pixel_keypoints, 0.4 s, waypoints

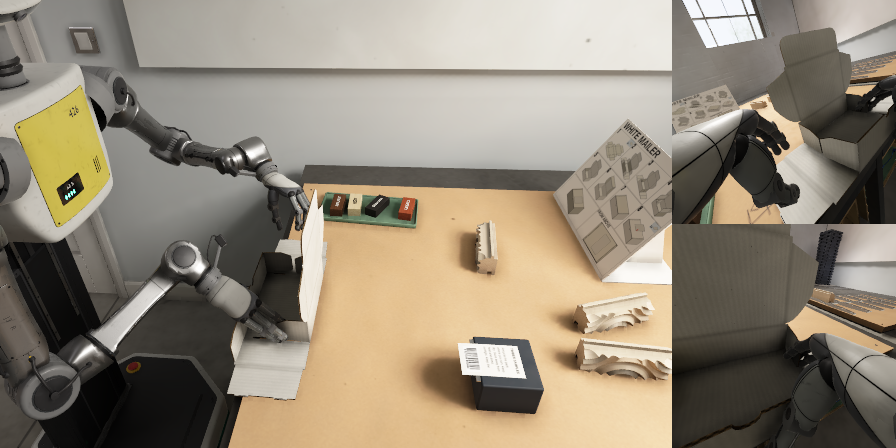R -157 211 1094, 44 53 72, 66 35 -66, 104, tips 8 -20 128, 27 117 132, 5 129 128, -7 120 128. L -126 3 1281, 13 98 16, -84 2 54, 52, tips 13 -16 134, 25 -84 135, 6 -85 136, -11 -86 131. Base. Camera 805, -2 -83 -56

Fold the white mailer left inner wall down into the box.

R402608502416619504448659508t500500500i498501499m501491503r496494503 L438434531443498530452498523t501492500i500507500m500508500r500508500 B500501500
